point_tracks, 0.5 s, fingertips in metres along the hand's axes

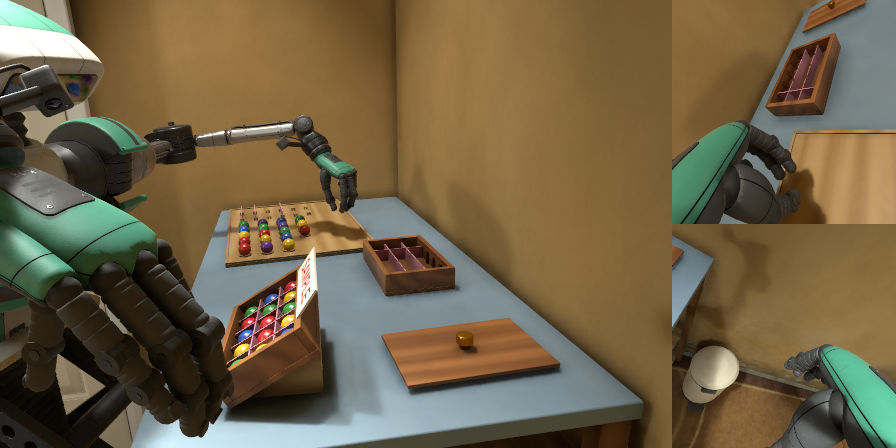R -127 93 284, 5 96 28, 98 1 -20, 96, tips 15 -12 123, 21 106 124, 4 106 125, -13 107 122, -28 104 102. L 7 -44 1191, 9 97 23, -76 -8 64, 17, tips 15 -31 124, 24 -63 126, 6 -63 125, -10 -40 66, -22 -40 59. Base. Camera 377, -5 -96 -28
0: (82.5, 180.5, 0.251)
1: (39.2, 371.4, 0.295)
2: (212.2, 385.4, 0.272)
3 thumb: (0.015, -0.012, 0.123)
4 index: (0.021, 0.106, 0.124)
5 middle: (0.004, 0.106, 0.125)
6 ring: (-0.013, 0.107, 0.122)
7 little: (-0.028, 0.104, 0.102)
10: (333.4, 157.5, 1.163)
11: (332.4, 205.0, 1.202)
12: (343.5, 205.8, 1.179)
13 thumb: (0.015, -0.031, 0.124)
14 index: (0.024, -0.063, 0.126)
15 middle: (0.006, -0.063, 0.125)
16 ring: (-0.010, -0.040, 0.066)
17 little: (-0.022, -0.040, 0.059)
base: (0.000, 0.000, 0.000)

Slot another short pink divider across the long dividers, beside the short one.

0: (82.9, 180.5, 0.251)
1: (39.5, 371.6, 0.295)
2: (212.5, 385.5, 0.272)
10: (307.5, 154.3, 1.264)
11: (305.6, 198.5, 1.300)
12: (318.1, 198.3, 1.287)
15 middle: (0.007, -0.063, 0.126)
16 ring: (-0.010, -0.041, 0.066)
17 little: (-0.021, -0.039, 0.060)
